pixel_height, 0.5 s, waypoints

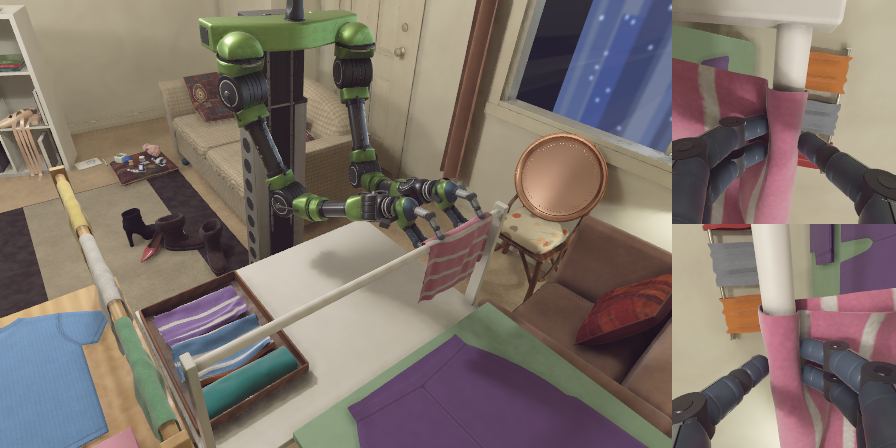R 279 642 817, 59 14 -80, -8 99 11, 21, tips 0 -19 146, 12 19 148, -12 19 148. L 406 642 912, 59 14 -79, 8 -99 -11, 20, tips 0 18 145, 12 -19 148, -12 -19 148. Base. Camera 1004, 3 59 80, 100 -5 0

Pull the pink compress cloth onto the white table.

R432236365500500500479t500512496i500488496m500491497 L473215365500500500480t500491497i500510497m500511496 B499500500
